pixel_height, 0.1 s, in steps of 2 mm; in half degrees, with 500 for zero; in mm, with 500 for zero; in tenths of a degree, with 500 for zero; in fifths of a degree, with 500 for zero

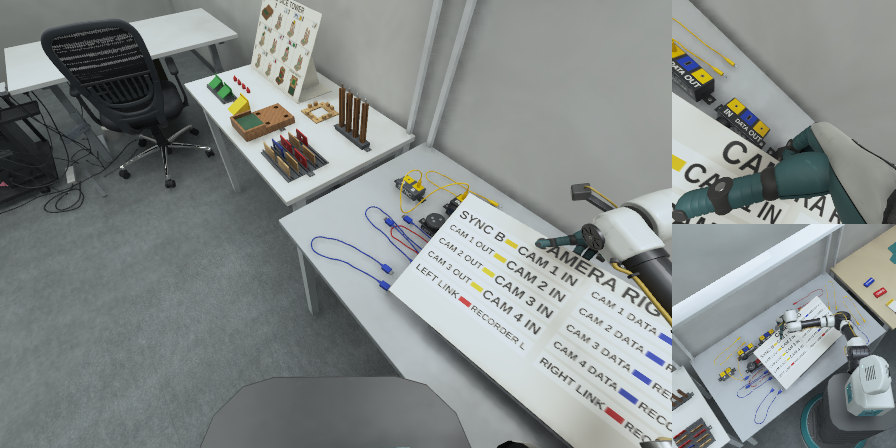R 518 557 333, -17 97 -16, 71 24 66, 51, tips 92 -25 85, 20 40 116, 5 43 114, -9 38 58, -21 37 54. Base. Head -1 51. Camera 1509, 0 78 62, 100 0 0

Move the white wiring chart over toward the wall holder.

R574261478500500500503t500500500i501506501m500499499r500500501l500500500 B500500500
